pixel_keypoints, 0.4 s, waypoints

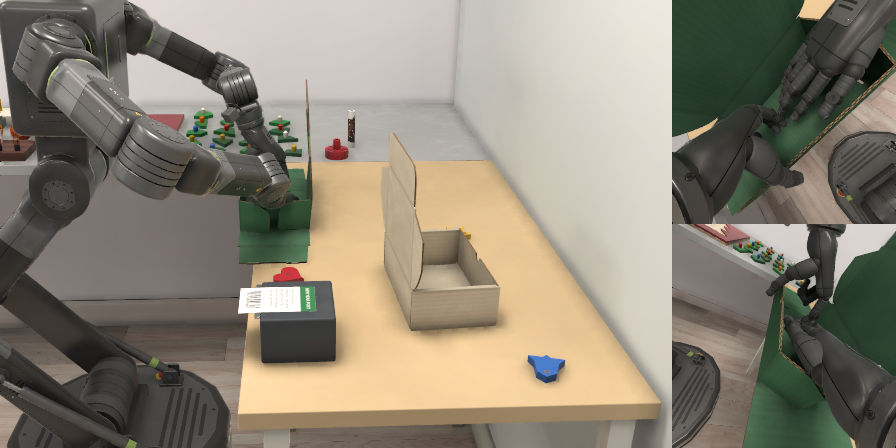R -155 11 1622, -16 80 58, 16 -56 81, 30, tips 55 104 74, 27 141 100, 4 155 98, -18 145 97, -40 123 85. L -175 -78 1726, -33 85 42, -93 -36 0, 76, tips 15 0 124, 23 -93 126, 6 -88 125, -10 -41 65, -21 -40 58. Base. Camera 1455, 1 -92 -40

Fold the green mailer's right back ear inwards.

R432437505420523494425504500t500500500i500503496m501500501r500500500l500499501 L436376501398434502440460502t500501500i500495499m501495500r500500501l500500499 B500500500
